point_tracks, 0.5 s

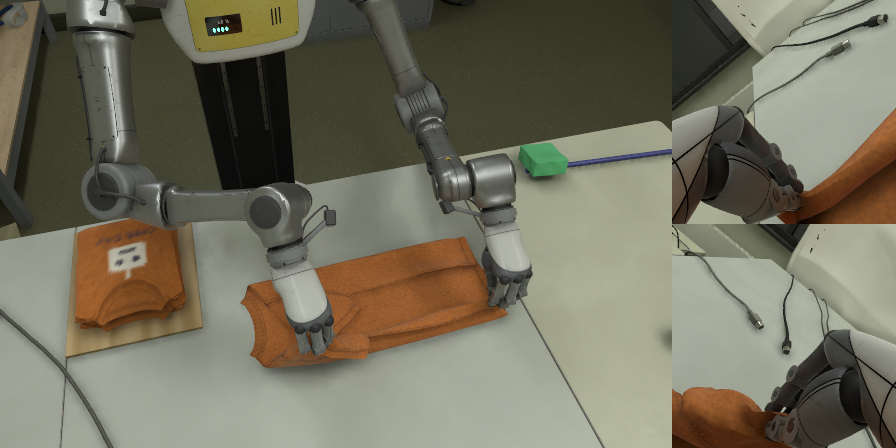R -28 191 862, 6 75 66, 35 61 -72, 0, tips 17 39 135, 25 55 135, 7 56 137, -11 51 131. L 302 141 993, 5 78 63, -24 -60 76, 0, tips 17 -44 135, 25 -54 135, 9 -55 137, -11 -51 132. Base. Camera 905, 0 -64 -77
0: (311.2, 290.8, 0.783)
1: (315.9, 334.6, 0.869)
2: (319.8, 343.9, 0.855)
3: (0.017, 0.039, 0.135)
4: (0.025, 0.055, 0.135)
5: (0.007, 0.056, 0.137)
6: (-0.011, 0.051, 0.131)
10: (504.1, 250.2, 0.918)
11: (492.1, 293.8, 1.001)
12: (497.1, 301.2, 0.985)
13: (0.017, -0.044, 0.135)
14: (0.025, -0.054, 0.135)
15: (0.009, -0.055, 0.137)
16: (-0.011, -0.051, 0.132)
base: (0.000, 0.000, 0.000)

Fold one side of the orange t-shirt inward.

0: (302.3, 264.9, 0.828)
1: (308.3, 314.5, 0.906)
2: (311.0, 322.6, 0.890)
3: (0.020, 0.062, 0.127)
4: (0.023, 0.045, 0.131)
5: (0.006, 0.046, 0.132)
10: (498.9, 243.8, 0.933)
11: (488.8, 289.6, 1.011)
12: (493.8, 296.6, 0.995)
13: (0.023, -0.087, 0.111)
14: (0.019, -0.032, 0.124)
15: (0.005, -0.040, 0.128)
16: (-0.011, -0.052, 0.132)
